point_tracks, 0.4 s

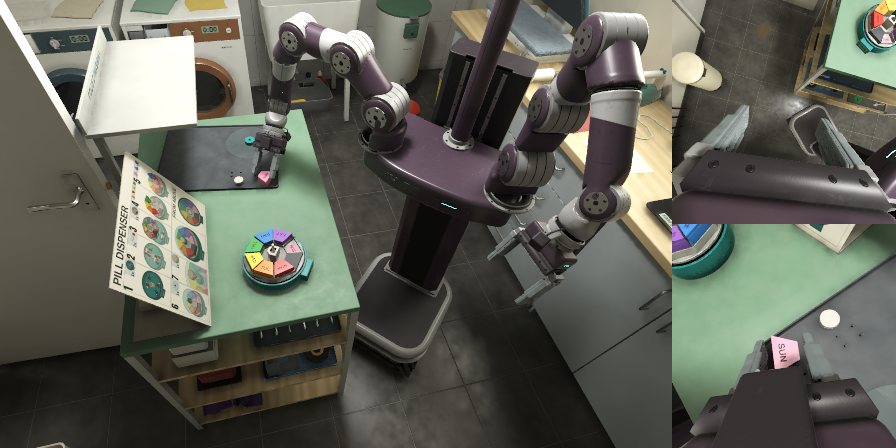R -240 -172 1348, -26 95 19, -94 -29 19, 52. L 353 108 825, -45 64 62, -31 -76 57, 94. Base. Camera 1009, 4 -62 -79
0: (271.1, 135.6, 1.326)
1: (272.6, 174.2, 1.341)
2: (253.0, 168.4, 1.355)
10: (554.8, 239.4, 0.751)
11: (493.5, 253.3, 0.858)
12: (524.4, 300.3, 0.793)
base: (0.000, 0.000, 0.000)

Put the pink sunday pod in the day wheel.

0: (271.2, 137.8, 1.333)
1: (272.7, 176.2, 1.348)
2: (253.2, 170.3, 1.362)
10: (554.6, 239.2, 0.751)
11: (493.4, 253.1, 0.858)
12: (524.3, 300.0, 0.793)
